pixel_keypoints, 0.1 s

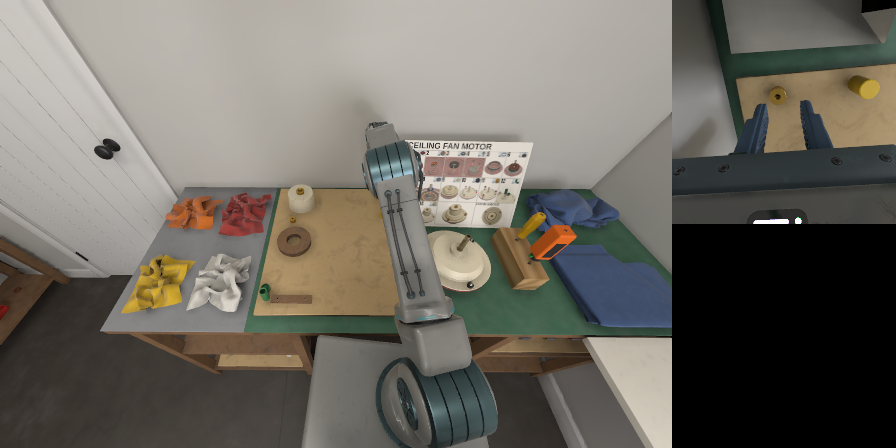R 165 -141 951, 14 64 76, -1 76 -64, 33. Base. Camera 717, 0 -64 -77

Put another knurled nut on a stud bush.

R542412521541442519542456520 B500500500
